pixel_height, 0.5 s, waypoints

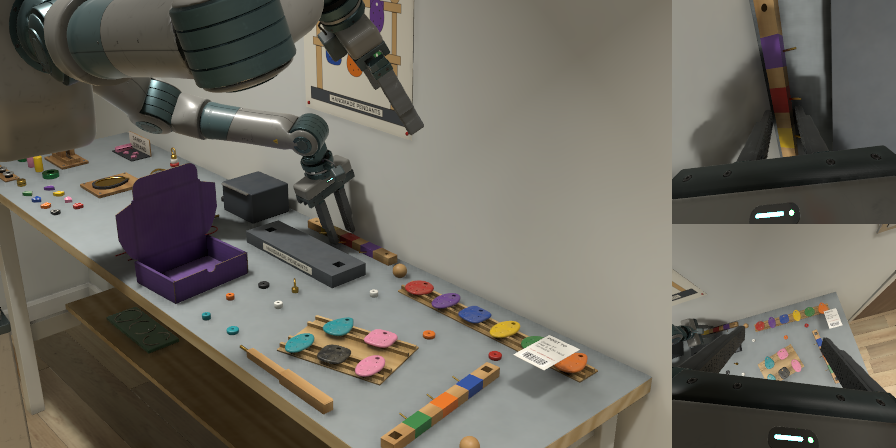R 80 358 1281, 44 82 37, 32 24 -92, 128. L -4 804 1811, 25 95 21, -73 32 -60, 38. Base. Camera 826, -1 40 92, 100 2 0

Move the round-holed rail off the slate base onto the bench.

R394100468500500500500 L341232020499500499484 B500500500
